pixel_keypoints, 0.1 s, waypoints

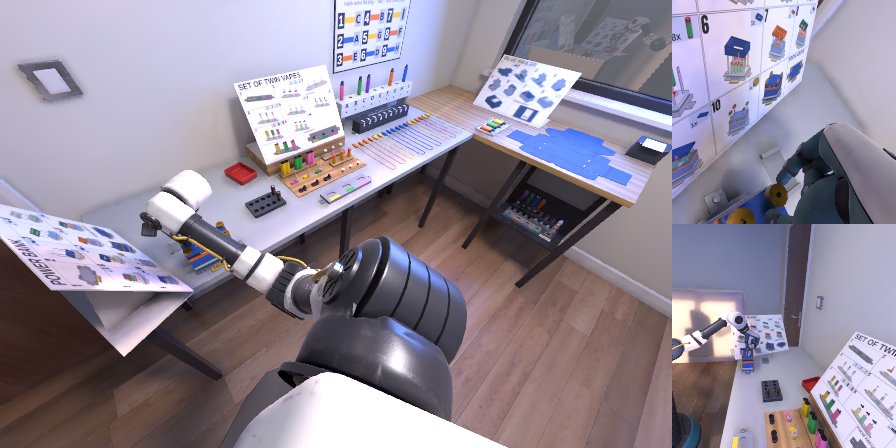R -427 43 678, -3 67 74, -95 -26 19, 13, tips 13 27 124, 16 66 125, 6 44 65, -10 42 57, -22 41 52. Base. Head -69 47. Camera 647, 3 -67 -74

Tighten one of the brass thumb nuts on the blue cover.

R325476500352525499341518501t500500500i499502500m500500505r501497503l501497503 B500500500 E502500
